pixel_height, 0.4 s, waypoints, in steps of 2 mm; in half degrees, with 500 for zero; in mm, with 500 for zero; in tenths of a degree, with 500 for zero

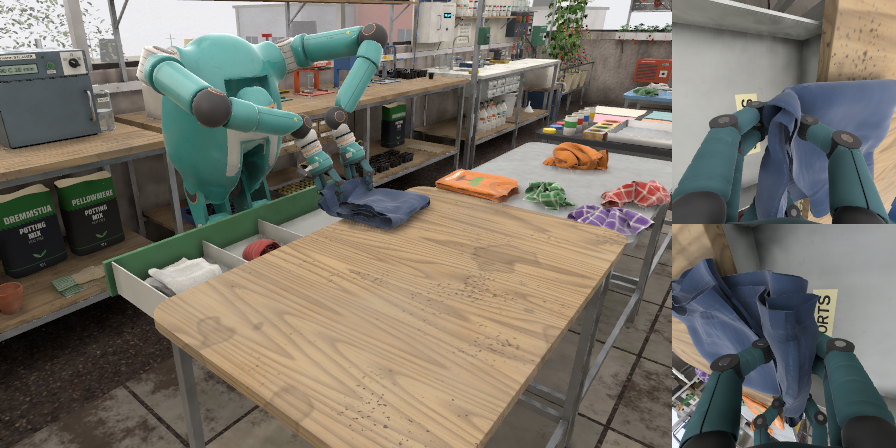R -3 494 1353, 45 87 -19, -61 46 65, 1, tips 0 -10 144, 12 7 146, -12 9 146. L 88 494 1447, 39 90 -18, 66 -41 -63, 4, tips 0 12 143, 12 -10 145, -12 -9 145. Base. Camera 1317, 0 39 92, 100 1 0

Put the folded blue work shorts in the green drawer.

R326197406502499502499t500514493i500489495m500489495 L355188405502500502496t500480490i500515493m500514494
